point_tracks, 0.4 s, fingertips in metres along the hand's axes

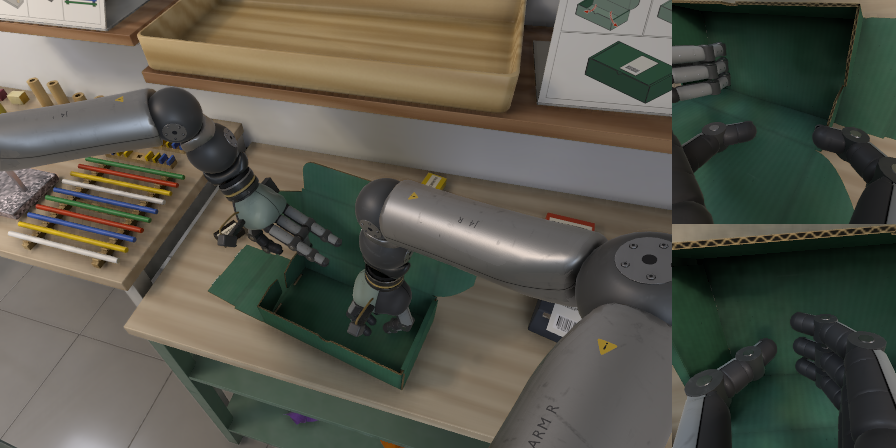R 79 175 789, 3 65 76, -88 -34 33, 13, tips 0 -15 144, 23 14 146, 0 16 146, -23 17 146. L -79 52 797, 47 72 51, -74 1 67, 44, tips 0 32 129, 23 -102 130, 0 -30 131, -23 -99 132. Base. Camera 763, -6 -66 -75
0: (382.4, 284.9, 0.697)
1: (387.9, 325.4, 0.783)
2: (370.8, 317.7, 0.794)
3 thumb: (0.000, -0.015, 0.144)
4 index: (0.023, 0.014, 0.146)
5 middle: (0.000, 0.016, 0.146)
6 ring: (-0.023, 0.017, 0.146)
10: (252.8, 202.1, 0.736)
11: (279.0, 251.3, 0.818)
12: (303.1, 252.5, 0.775)
13 thumb: (0.000, 0.032, 0.129)
14 index: (0.023, -0.102, 0.130)
15 middle: (0.000, -0.030, 0.131)
16 ring: (-0.023, -0.099, 0.132)
base: (0.000, 0.000, 0.000)

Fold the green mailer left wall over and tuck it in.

0: (381.4, 298.0, 0.727)
1: (388.1, 336.3, 0.812)
2: (370.2, 328.2, 0.824)
3 thumb: (0.000, -0.018, 0.145)
4 index: (0.023, 0.015, 0.147)
5 middle: (0.000, 0.016, 0.147)
6 ring: (-0.023, 0.016, 0.147)
10: (219.5, 195.0, 0.766)
11: (237.1, 240.4, 0.859)
12: (261.3, 245.8, 0.823)
13 thumb: (0.000, 0.032, 0.130)
14 index: (0.023, -0.103, 0.128)
16 ring: (-0.023, -0.102, 0.129)
